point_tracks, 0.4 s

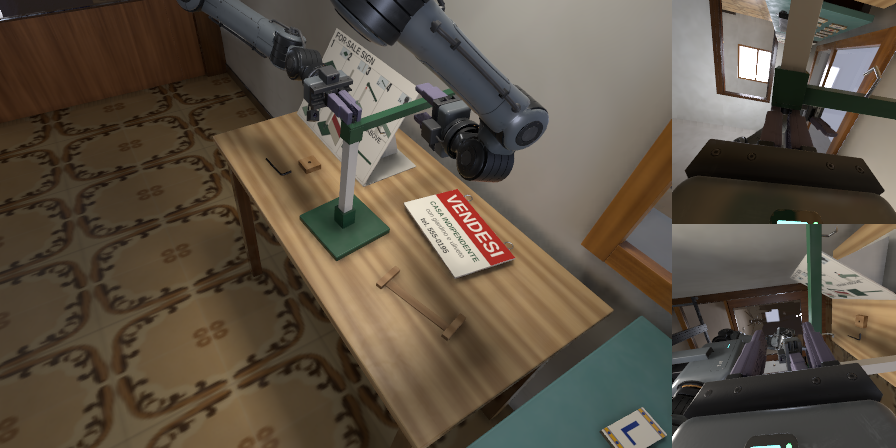R 172 -236 807, -32 -64 70, 8 72 69, 52. L 32 -223 832, 51 68 -52, 86 -35 37, 12. Base. Camera 790, 3 -68 -74
0: (454.7, 132.4, 0.723)
1: (424.0, 85.5, 0.782)
2: (421.4, 119.2, 0.831)
10: (321.7, 83.2, 0.895)
11: (357.3, 111.2, 0.838)
12: (344.0, 115.2, 0.826)
base: (0.000, 0.000, 0.000)

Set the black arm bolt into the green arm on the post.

0: (454.5, 132.3, 0.722)
1: (423.6, 85.5, 0.782)
2: (421.3, 119.2, 0.831)
10: (321.8, 83.2, 0.895)
11: (360.8, 110.2, 0.841)
12: (340.8, 116.3, 0.824)
base: (0.000, 0.000, 0.001)
